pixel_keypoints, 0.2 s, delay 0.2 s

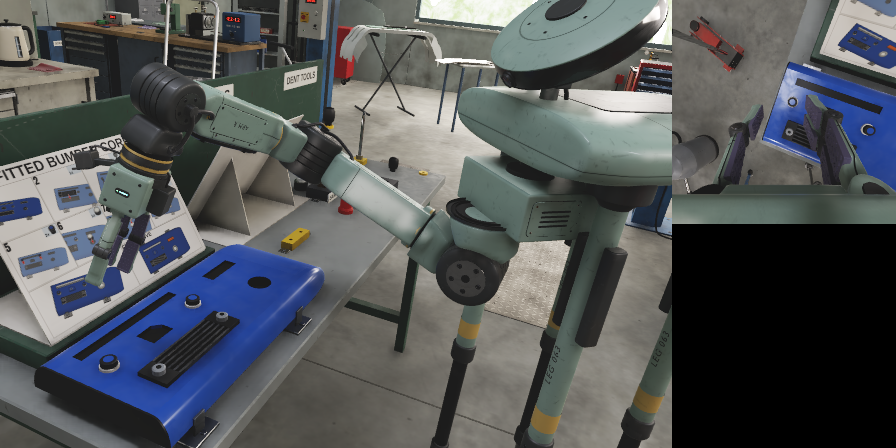R -313 55 731, -42 87 26, 6 -26 96, 53. Base. Camera 626, 9 -91 -41

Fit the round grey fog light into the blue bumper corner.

R305378468260509469290490472 B500500500
